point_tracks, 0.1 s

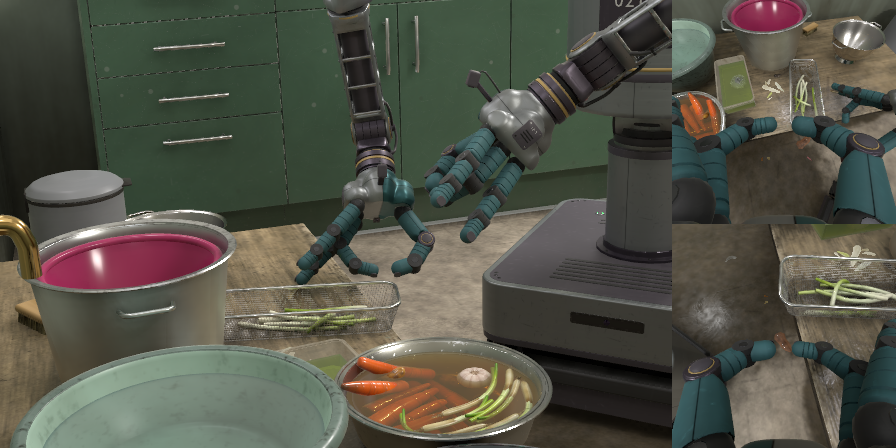R 98 100 1886, 6 87 -49, -100 4 -6, 24, tips 0 -28 208, 37 161 210, 0 25 210, -37 164 206. L 160 -50 1607, -77 62 16, -5 -30 95, 22, tips 0 27 208, 37 -164 207, 0 -23 211, -37 -164 207. Camera 985, -5 -95 -31
0: (379.5, 221.0, 1.946)
1: (395.7, 273.1, 1.888)
2: (373.4, 274.0, 1.885)
3: (0.000, -0.028, 0.208)
4: (0.037, 0.161, 0.210)
5: (0.000, 0.025, 0.210)
6: (-0.037, 0.164, 0.206)
10: (486.6, 148.6, 1.588)
11: (428.3, 190.2, 1.627)
12: (431.8, 196.9, 1.587)
13: (0.000, 0.027, 0.208)
14: (0.037, -0.164, 0.207)
15: (0.000, -0.023, 0.211)
16: (-0.037, -0.164, 0.207)

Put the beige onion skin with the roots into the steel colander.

0: (372.1, 208.1, 1.935)
1: (387.3, 261.5, 1.881)
2: (364.8, 262.4, 1.880)
3: (0.000, -0.027, 0.208)
4: (0.037, 0.166, 0.205)
10: (486.6, 148.5, 1.588)
11: (428.3, 190.2, 1.627)
12: (431.8, 196.9, 1.587)
